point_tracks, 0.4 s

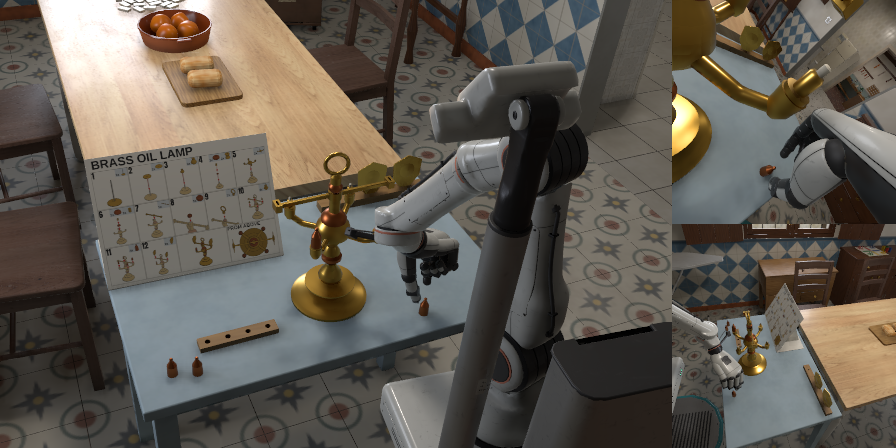R 189 137 1691, 11 82 56, 48 -54 69, 22, tips 21 36 176, 22 98 178, 9 62 105, -14 57 94, -30 55 85. Camera 1975, 5 -79 -62
0: (418.0, 241.3, 1.623)
1: (416.8, 290.8, 1.676)
2: (424.4, 279.4, 1.706)
3: (0.021, 0.036, 0.176)
4: (0.022, 0.098, 0.178)
5: (0.009, 0.062, 0.105)
6: (-0.014, 0.057, 0.094)
7: (-0.030, 0.055, 0.085)

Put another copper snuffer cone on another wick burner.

0: (419.9, 250.6, 1.646)
1: (418.6, 299.1, 1.699)
2: (426.0, 287.8, 1.728)
3: (0.022, 0.036, 0.176)
4: (0.021, 0.097, 0.178)
6: (-0.014, 0.057, 0.093)
